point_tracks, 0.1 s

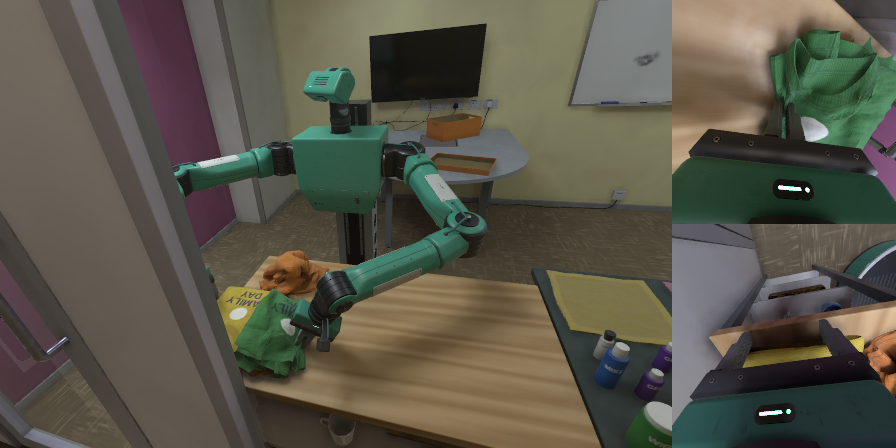R -368 248 882, 16 88 46, 27 -48 83, 100. L -87 298 799, -42 72 55, -89 -43 -12, 6. Base. Camera 1458, -7 -88 -48
0: (187.7, 277.3, 0.827)
1: (189.5, 327.8, 0.832)
2: (216.0, 297.1, 0.932)
10: (319.4, 313.8, 0.733)
11: (296.0, 338.4, 0.798)
12: (305.4, 342.4, 0.801)
base: (0.000, 0.000, 0.000)

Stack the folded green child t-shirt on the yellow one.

0: (187.7, 277.4, 0.827)
1: (189.5, 327.8, 0.832)
2: (216.1, 297.1, 0.932)
10: (318.2, 313.6, 0.734)
11: (295.6, 338.4, 0.799)
12: (303.8, 341.9, 0.802)
